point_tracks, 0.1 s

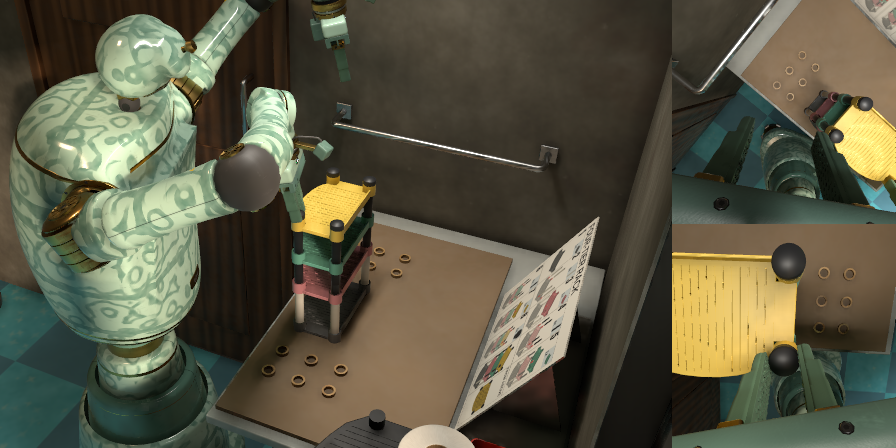R -73 -24 1397, 19 82 54, -13 57 -81, 25. L 15 -319 1526, 20 79 58, 8 58 -81, 52. Base. Camera 1114, 2 -81 -59
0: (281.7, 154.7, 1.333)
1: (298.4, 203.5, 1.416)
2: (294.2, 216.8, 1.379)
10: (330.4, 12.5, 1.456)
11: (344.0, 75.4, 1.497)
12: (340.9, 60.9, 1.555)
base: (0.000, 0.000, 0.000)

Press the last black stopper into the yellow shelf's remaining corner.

0: (280.9, 156.1, 1.334)
1: (299.4, 200.7, 1.428)
2: (292.7, 222.1, 1.369)
10: (330.3, 12.5, 1.456)
11: (343.9, 75.4, 1.497)
12: (340.8, 60.9, 1.555)
